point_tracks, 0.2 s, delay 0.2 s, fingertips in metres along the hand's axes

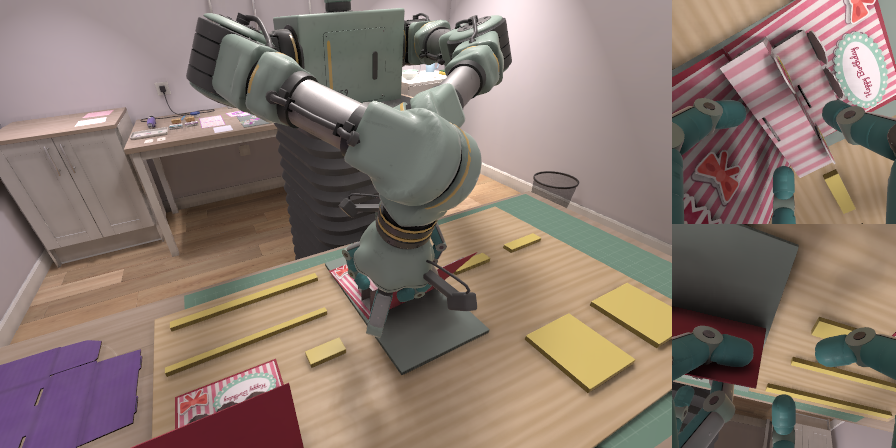R 62 109 465, -7 69 72, -97 11 -20, 48, tips 0 -32 133, 28 16 133, -28 16 133. L 109 67 568, 1 79 62, -47 -54 70, 63, tips 0 40 146, 34 -20 146, -34 -20 146. Base. Camera 459, -6 -85 -53
0: (396.2, 245.9, 0.379)
1: (401.6, 297.2, 0.472)
2: (355.9, 304.8, 0.458)
3 thumb: (0.000, -0.032, 0.133)
4 index: (0.028, 0.016, 0.133)
5 middle: (-0.028, 0.016, 0.133)
10: (407.3, 204.3, 0.494)
11: (384.8, 247.6, 0.597)
12: (414.1, 277.6, 0.539)
13 thumb: (0.000, 0.040, 0.146)
14 index: (0.034, -0.020, 0.146)
15 middle: (-0.034, -0.020, 0.146)
base: (0.000, 0.000, 0.000)

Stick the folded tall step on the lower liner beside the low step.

0: (396.4, 246.2, 0.379)
1: (401.5, 297.4, 0.472)
2: (356.1, 305.0, 0.458)
3 thumb: (0.000, -0.031, 0.132)
5 middle: (-0.027, 0.016, 0.133)
10: (400.6, 203.8, 0.509)
11: (379.6, 245.9, 0.612)
12: (407.8, 275.1, 0.554)
15 middle: (-0.034, -0.019, 0.147)
